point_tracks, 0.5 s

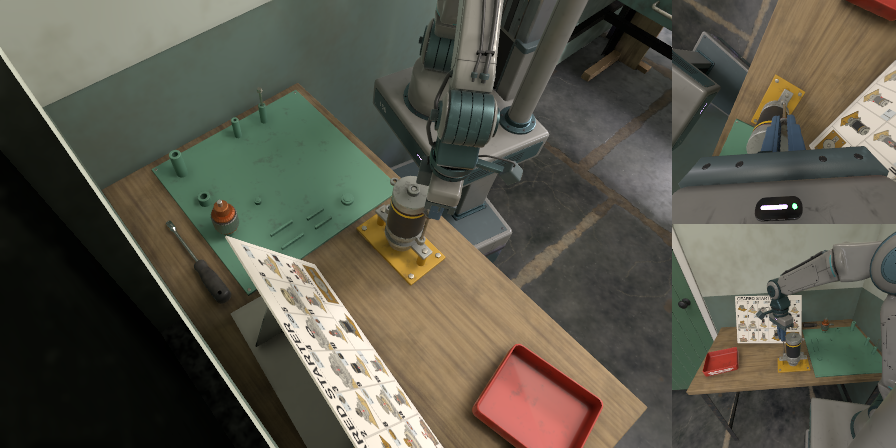R 174 -26 863, -1 52 86, -27 82 -50, 9. Camera 910, 1 -52 -86
0: (449.5, 165.1, 0.760)
1: (436.6, 201.1, 0.870)
2: (433.7, 214.6, 0.856)

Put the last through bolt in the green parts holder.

0: (451.4, 157.6, 0.745)
1: (437.4, 197.3, 0.853)
2: (435.5, 206.8, 0.843)
